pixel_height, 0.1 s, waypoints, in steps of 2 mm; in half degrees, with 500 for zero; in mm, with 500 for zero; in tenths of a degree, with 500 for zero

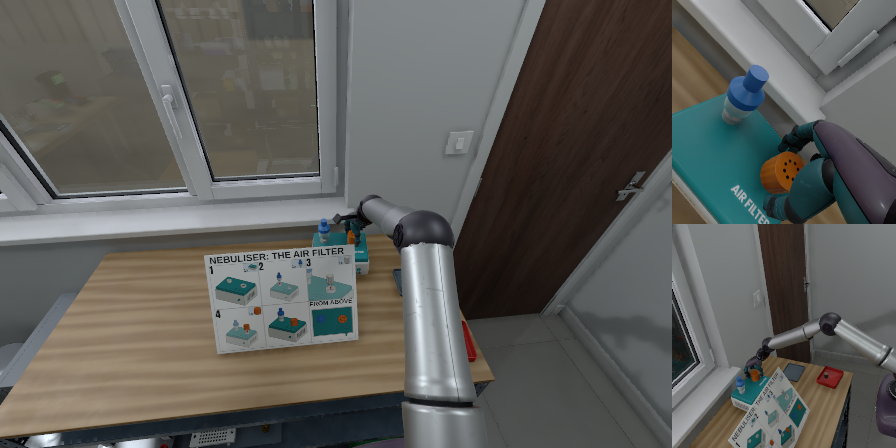R 64 715 779, 2 100 -2, -30 2 95, 56, tips 15 11 124, 24 83 125, 7 82 125, -10 40 65, -22 39 59. Base. Camera 1693, 0 64 77, 100 0 0

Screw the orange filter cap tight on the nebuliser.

R353235491501444502501t500500500i500501500m500500500r500500500l500500500 B500500500
